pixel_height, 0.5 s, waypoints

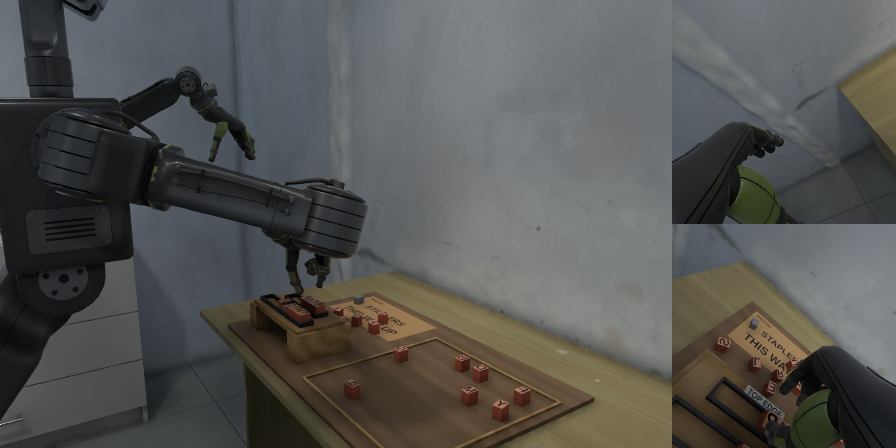R -59 344 1035, 5 100 4, 80 -6 59, 19, tips 15 23 124, 15 71 125, 6 43 71, -10 41 61, -21 39 56. L -283 108 1430, -1 100 0, -81 -1 -59, 96, tips 15 12 123, 21 -106 124, 4 -106 125, -13 -107 122, -28 -104 102. Base. Camera 462, 0 20 98, 100 1 0

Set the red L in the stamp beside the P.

R334284093487448487499t500500500m500500504r500500504l501500502 L231156354500500500500 B500500500
